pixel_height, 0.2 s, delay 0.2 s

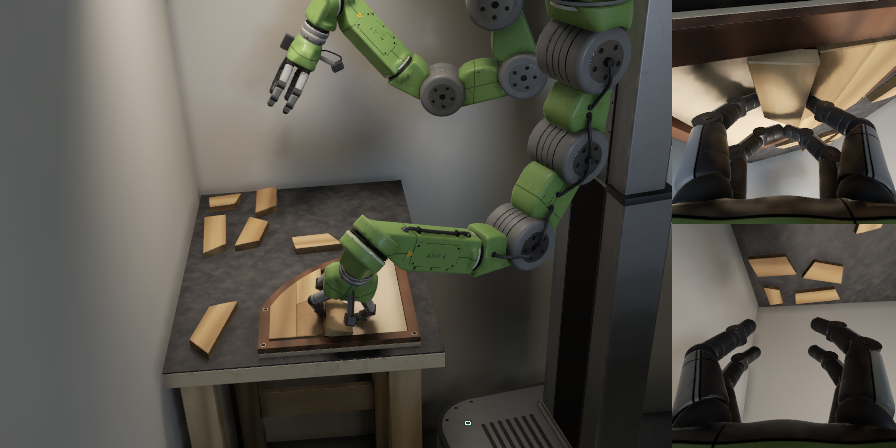R -162 630 1717, -52 85 -1, 2 0 -100, 60, tips 18 -38 147, 18 38 147, -18 38 147, -18 -38 147. L -50 868 1249, -24 82 52, -96 -26 -4, 46, tips 18 30 146, 18 -32 147, -18 -7 140, -18 6 140. Base. Camera 910, -3 49 87, 100 6 0

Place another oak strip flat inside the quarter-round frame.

R280097279500500500501t500500500i500500500m500500500r500500500 L333303045500500499512t500508500i500492499m500484503r500516503 B500500500
